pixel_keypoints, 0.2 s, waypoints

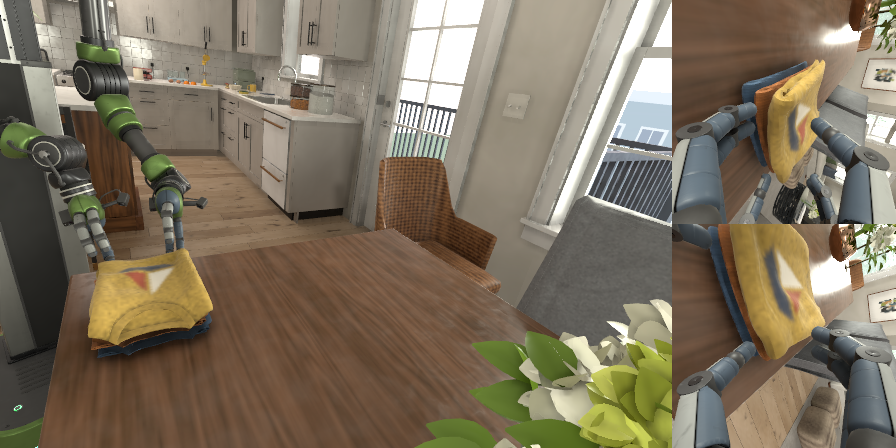R -467 64 688, 54 78 -32, 23 -50 -83, 62, tips 0 -41 146, 12 38 147, -12 38 147. L -362 49 754, 28 84 -46, 24 -52 -82, 61, tips 0 39 146, 12 -38 147, -12 -40 146. Base. Camera 465, 12 -91 -39

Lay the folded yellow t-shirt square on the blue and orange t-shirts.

R250472511274551508261527516t500501500i500500500m500500500 L334461513334513518339537510t500500500i500500500m500501500 B500500500
